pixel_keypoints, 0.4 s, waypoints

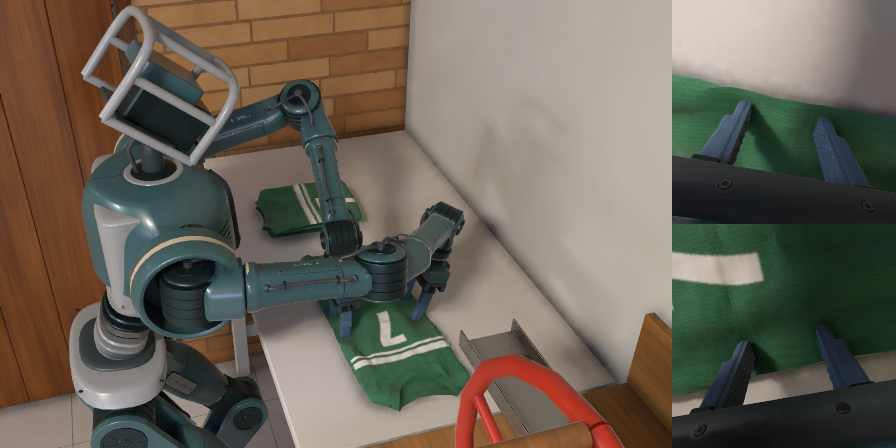R 158 169 1624, -28 85 45, -31 -53 79, 58. L 8 199 1584, 0 83 56, -31 -53 79, 58. Base. Camera 1863, -1 -83 -56

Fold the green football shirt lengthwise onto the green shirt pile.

R593549500580634502568604499 L503575502497627500508660503 B500500500
